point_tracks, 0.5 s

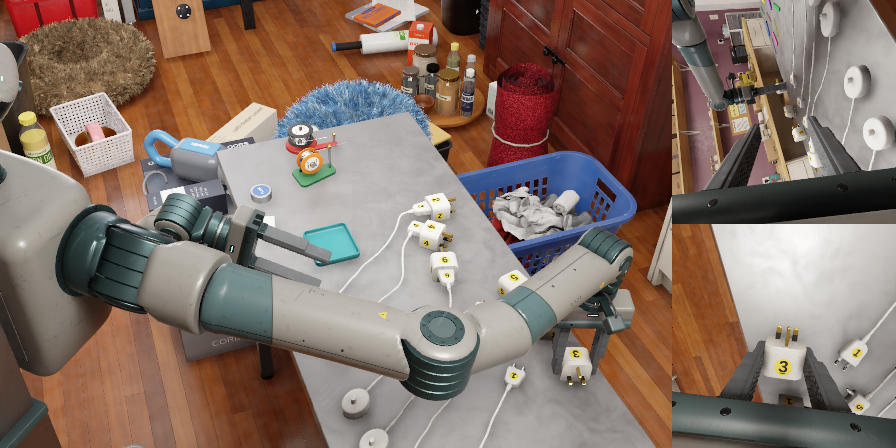R 409 243 1421, 2 76 65, -100 -1 4, 49. L -31 80 1434, 94 35 -1, -25 68 69, 65. Camera 1151, -2 -76 -65
0: (585.5, 316.6, 1.342)
1: (593.6, 364.4, 1.420)
2: (552.9, 363.9, 1.422)
10: (252.6, 245.0, 1.435)
11: (311.7, 284.7, 1.464)
12: (323.2, 253.2, 1.405)

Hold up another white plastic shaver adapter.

0: (543.5, 279.7, 1.316)
1: (545.1, 335.2, 1.388)
2: (512.2, 323.4, 1.404)
10: (252.0, 245.1, 1.435)
11: (311.1, 284.7, 1.463)
12: (322.6, 253.4, 1.405)
